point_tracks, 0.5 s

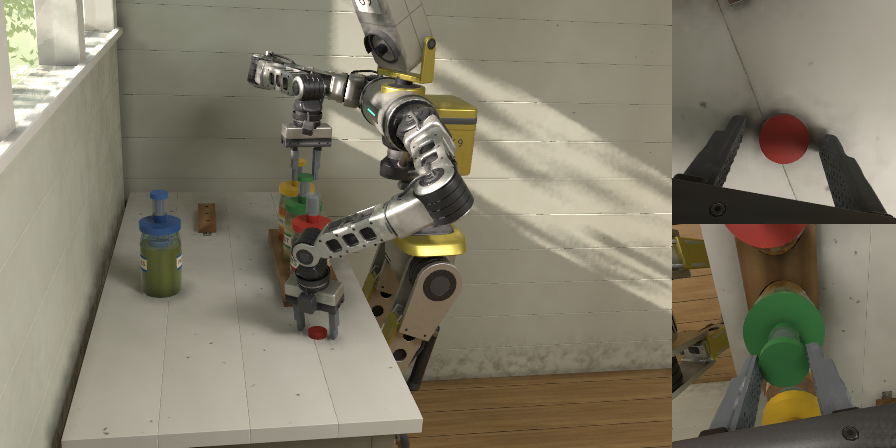R -74 -118 1758, -5 94 34, -96 5 -29, 38. L -39 217 1529, 5 83 56, 92 19 -35, 64. Base. Camera 750, 5 -94 -34
0: (306.0, 124.3, 1.717)
1: (315.7, 173.3, 1.766)
2: (292.1, 174.1, 1.749)
10: (312.7, 282.3, 1.462)
11: (334.9, 332.1, 1.515)
12: (298.2, 322.6, 1.544)
base: (0.000, 0.000, 0.000)

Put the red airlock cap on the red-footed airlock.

0: (305.6, 123.5, 1.715)
1: (313.6, 172.5, 1.764)
2: (294.0, 173.2, 1.750)
10: (311.8, 282.6, 1.462)
11: (326.5, 330.5, 1.520)
12: (305.3, 325.0, 1.538)
